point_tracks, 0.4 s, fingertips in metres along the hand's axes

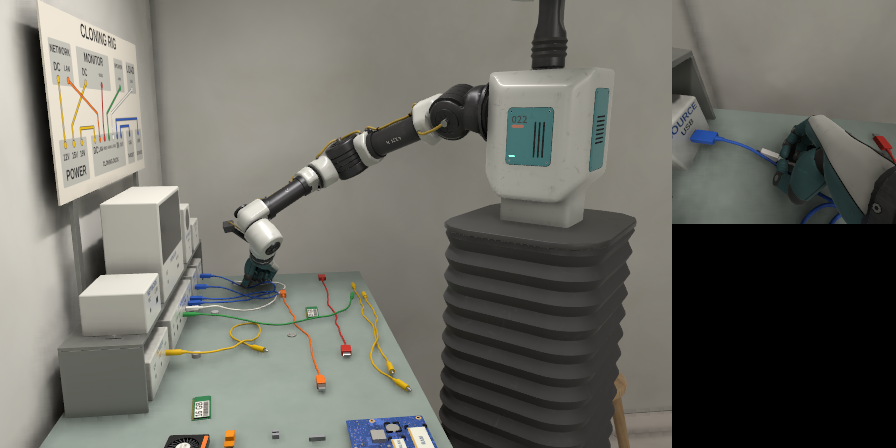R -243 170 1461, -42 85 31, 24 -23 94, 0, tips 18 34 107, 20 50 108, 7 43 69, -10 40 61, -21 40 55. Base. Camera 470, 0 -98 -21
0: (262.4, 248.5, 1.423)
1: (244.3, 286.7, 1.452)
2: (247.2, 284.1, 1.471)
3 thumb: (0.018, 0.034, 0.107)
4 index: (0.020, 0.050, 0.108)
5 middle: (0.007, 0.043, 0.069)
6 ring: (-0.010, 0.040, 0.061)
7 little: (-0.021, 0.040, 0.055)
base: (0.000, 0.000, 0.000)

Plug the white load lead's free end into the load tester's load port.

0: (263.1, 246.1, 1.426)
1: (245.1, 284.2, 1.455)
2: (248.0, 281.7, 1.474)
3 thumb: (0.019, 0.043, 0.102)
4 index: (0.022, 0.041, 0.102)
5 middle: (0.007, 0.044, 0.065)
6 ring: (-0.010, 0.041, 0.059)
7 little: (-0.021, 0.041, 0.053)
